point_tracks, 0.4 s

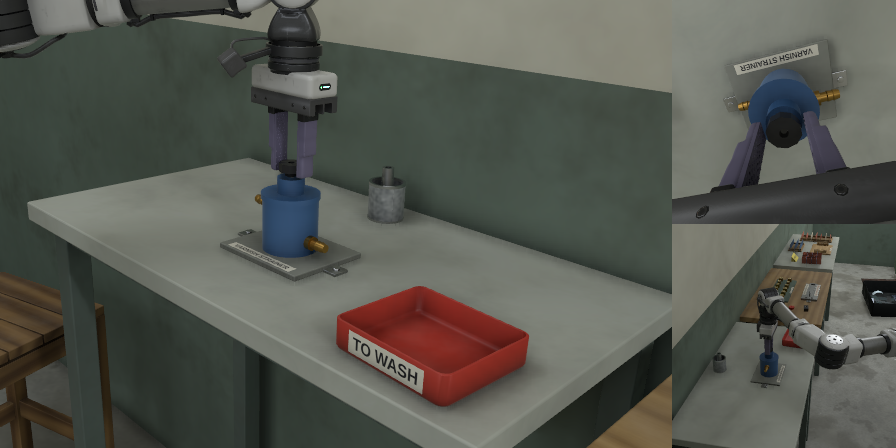R -57 -77 975, -4 94 33, -70 -26 66, 39. Camera 1241, 4 -94 -34
0: (292.7, 68.5, 0.935)
1: (306.3, 167.8, 0.956)
2: (275.9, 158.2, 0.994)

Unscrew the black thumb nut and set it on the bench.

0: (292.8, 68.5, 0.935)
1: (293.5, 164.9, 0.966)
2: (288.1, 161.0, 0.984)
